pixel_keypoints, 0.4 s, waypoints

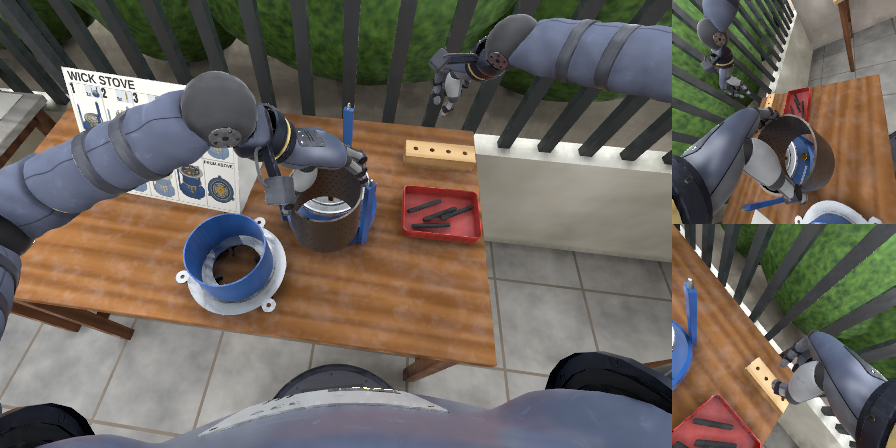R 225 -256 705, 0 50 87, -21 -85 49, 12, tips 15 28 124, 15 66 126, 6 44 74, -10 40 66, -21 39 59. L -17 -46 517, 0 50 86, -89 40 -23, 96, tips 14 18 120, 22 -113 120, 4 -113 122, -12 -110 120, -28 -105 102. Base. Head -5 60. Camera 736, 0 -50 -87

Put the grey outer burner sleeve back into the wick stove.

R621241500605327502601315498t500499500i499500500m500500500r500500500l500500500 L488250481457377485522340485t497482504i499515504m501510502r500507502l500500500 E501499
